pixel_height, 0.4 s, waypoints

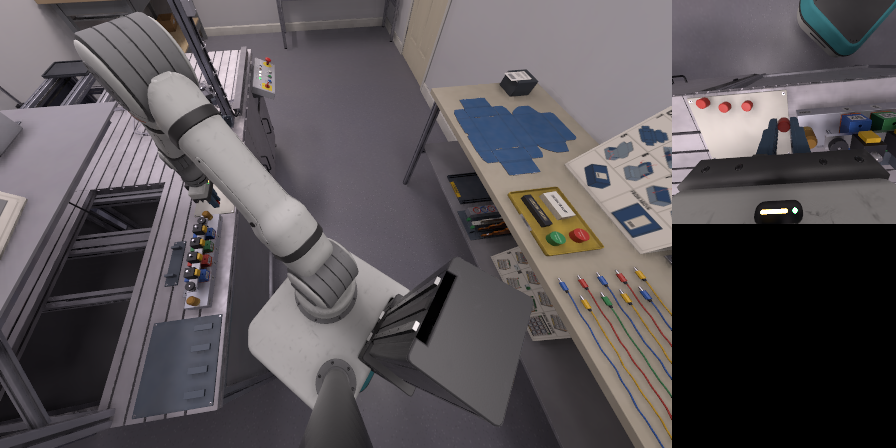R -432 667 462, 0 100 0, 14 0 -99, 17. Base. Camera 734, 0 87 49, 100 0 0

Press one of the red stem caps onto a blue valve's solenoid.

R194227126500500500483 B500500500
